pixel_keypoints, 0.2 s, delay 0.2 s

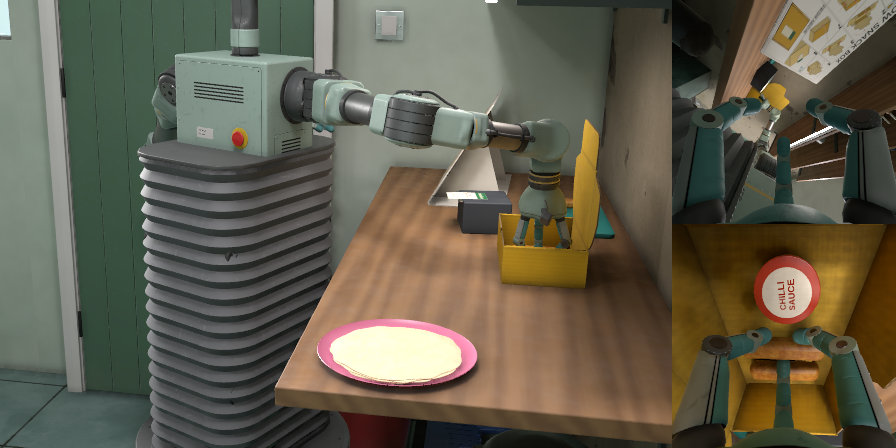R 409 64 1727, 3 93 37, -78 -21 59, 35, tips 0 -25 146, 18 9 146, -27 15 147. L -37 -239 2318, 86 28 -42, 51 -55 66, 58, tips 0 37 146, 32 -19 146, -32 -19 147. Base. Camera 558, 2 -96 -28

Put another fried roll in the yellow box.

R704462500716551498685540502t500492501i509507500m499501500 L449351500494356501477378499t500500500i501500500m500500500 B500500500
